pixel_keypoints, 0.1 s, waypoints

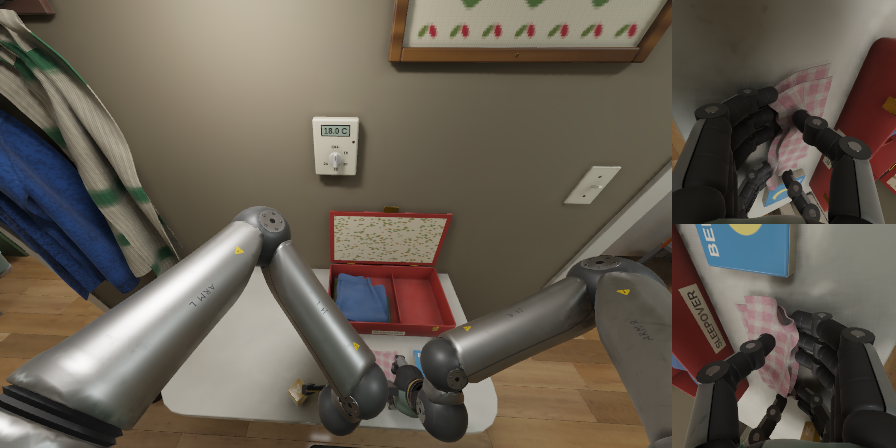R 155 403 583, -8 41 91, -7 91 -41, 19, tips 0 -18 144, 23 16 146, 0 19 146, -23 18 146. L 36 400 587, 12 41 90, 2 -91 42, 18, tips 0 17 144, 23 -15 146, 0 -18 146, -23 -18 146. Base. Camera 714, 0 -77 -64

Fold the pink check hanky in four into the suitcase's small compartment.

R576747497558715499560748491t500496500i500505500m500502500r500502500 L509743495513713497513744490t500505501i500494501m500498500r500497500 B500500500
